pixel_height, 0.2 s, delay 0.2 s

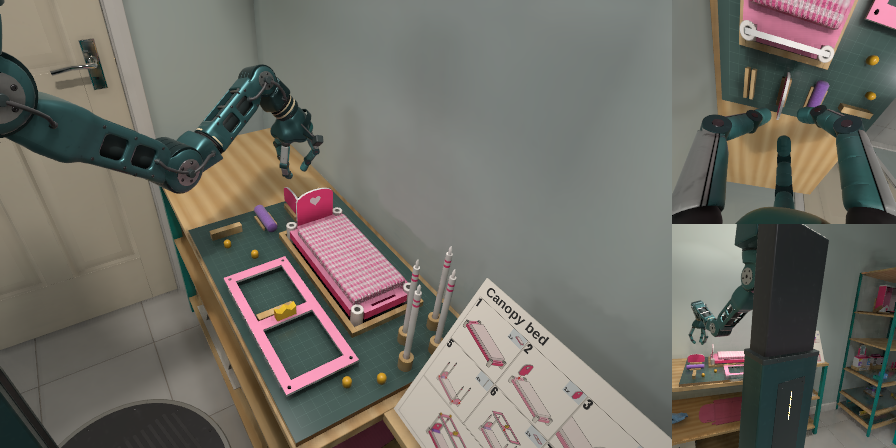R -95 618 1003, -2 100 6, -97 0 -24, 37, tips 0 -26 152, 23 13 153, -23 13 153. Base. Camera 790, 1 62 78, 100 -2 0

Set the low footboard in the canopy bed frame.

R289165169495476498501t500499500i500500500m500500500 B500500500
